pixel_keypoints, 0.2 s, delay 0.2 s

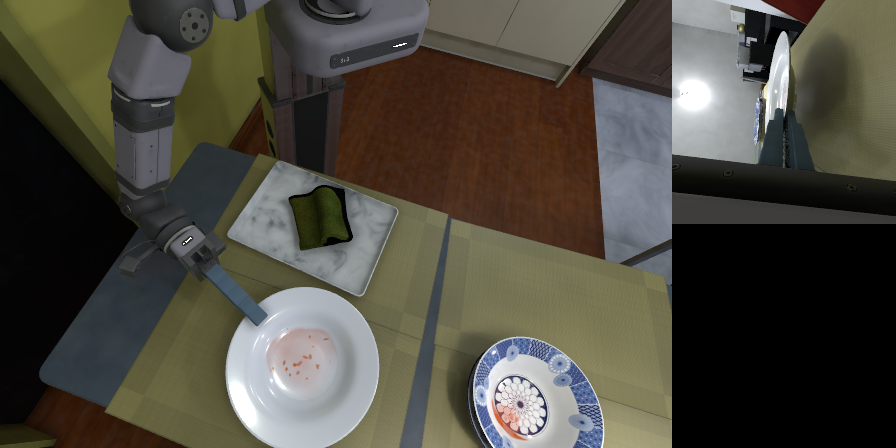R -129 152 563, 72 69 -6, -24 33 91, 4. Camera 1395, 7 -48 -88

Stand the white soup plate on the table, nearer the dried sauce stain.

R334521532373603524375605516
